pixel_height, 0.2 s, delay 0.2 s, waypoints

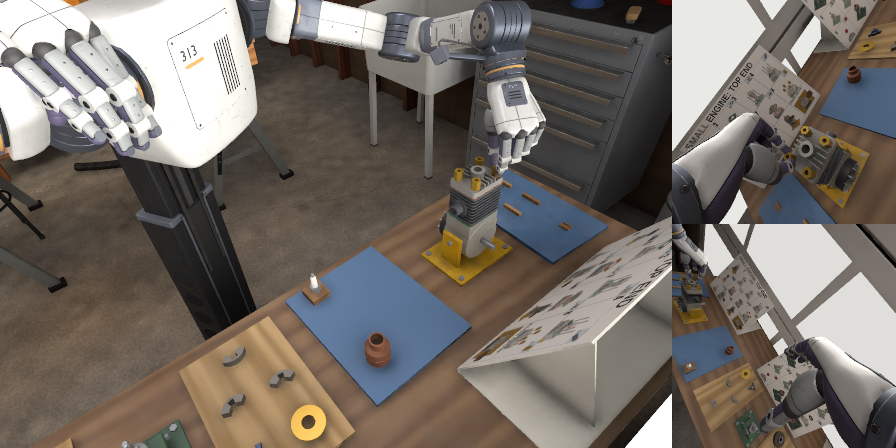R -240 174 362, 0 100 0, 91 0 -41, 96, tips 15 -12 123, 21 106 124, 4 106 125, -13 107 122, -28 104 102. L 233 449 623, 0 100 1, -12 -1 99, 1, tips 16 -35 124, 16 -58 126, 7 -44 68, -10 -40 60, -21 -39 54. Base. Camera 668, -7 67 74, 99 10 0

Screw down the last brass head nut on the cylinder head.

R098120494 L497163220499603501499t501486495i503515494m500500496r500499497l500499497 B500500500
